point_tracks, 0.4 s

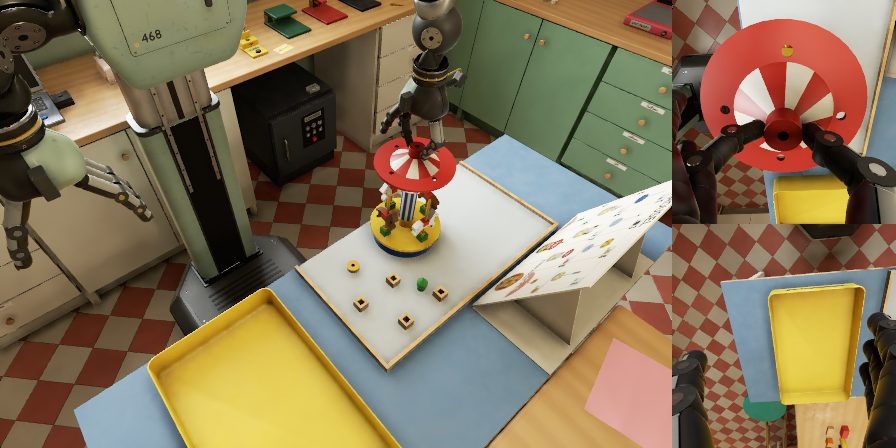R -331 6 550, 1 65 76, 78 -48 40, 126, tips 0 -75 145, 23 74 147, 0 74 147, -23 74 147. L 162 -154 834, 2 65 76, 52 64 -56, 28, tips 0 23 145, 23 -82 143, 0 -22 146, -23 -83 143. Base. Camera 811, -2 -65 -76
0: (29.9, 156.7, 0.459)
1: (21.2, 256.3, 0.521)
2: (135.9, 202.0, 0.579)
3: (0.000, -0.075, 0.145)
4: (0.023, 0.074, 0.147)
5: (0.000, 0.074, 0.147)
6: (-0.023, 0.074, 0.147)
10: (425.5, 91.5, 0.743)
11: (424.4, 151.8, 0.821)
12: (409.2, 138.7, 0.848)
13: (0.000, 0.023, 0.145)
14: (0.023, -0.082, 0.143)
15: (0.000, -0.022, 0.146)
16: (-0.023, -0.083, 0.143)
base: (0.000, 0.000, 0.000)

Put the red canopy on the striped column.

0: (29.7, 156.7, 0.459)
1: (21.2, 256.4, 0.521)
2: (135.8, 201.9, 0.579)
10: (423.2, 106.4, 0.766)
11: (420.0, 161.6, 0.848)
12: (409.8, 152.6, 0.866)
13: (0.000, 0.018, 0.144)
15: (0.000, -0.014, 0.144)
